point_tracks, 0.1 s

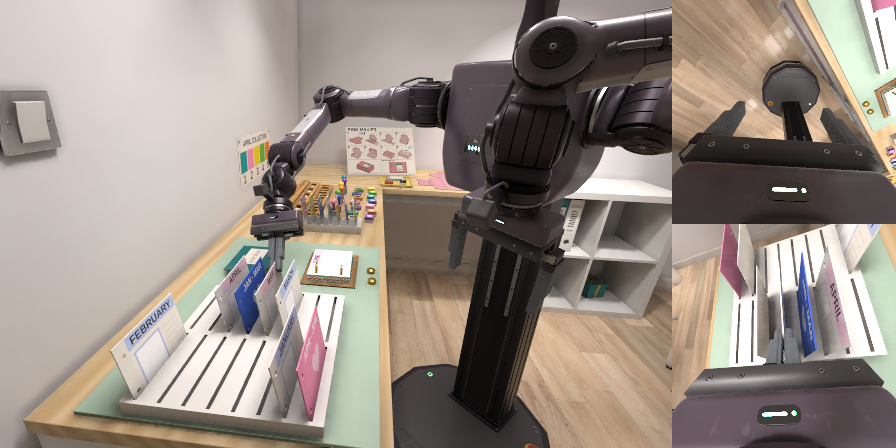R -131 91 741, 3 91 -41, -98 11 17, 1. L 221 79 484, 3 86 52, -61 -39 69, 110. Base. Camera 465, 3 -93 -36
0: (277.0, 215.3, 0.790)
1: (279.5, 264.6, 0.739)
2: (270.2, 265.5, 0.742)
10: (510.5, 203.9, 0.422)
11: (451.9, 257.5, 0.529)
12: (537.5, 304.1, 0.439)
base: (0.000, 0.000, 0.000)

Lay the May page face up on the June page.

0: (275.9, 211.2, 0.787)
1: (278.1, 260.5, 0.735)
2: (269.1, 261.4, 0.739)
10: (510.6, 204.0, 0.422)
11: (451.9, 257.6, 0.528)
12: (537.4, 304.3, 0.439)
